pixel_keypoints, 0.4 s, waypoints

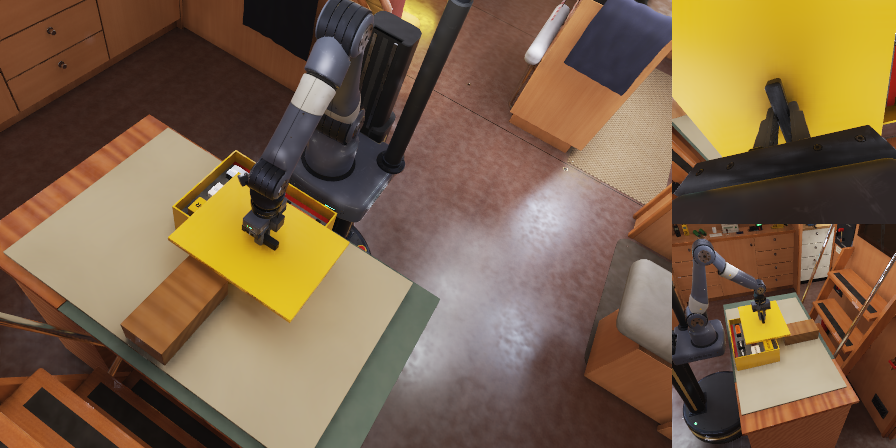R -181 30 1194, -19 55 81, 52 -65 56, 18. Base. Camera 1191, 19 -55 -81

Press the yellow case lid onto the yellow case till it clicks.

R425427545419477544426465539 B500500500
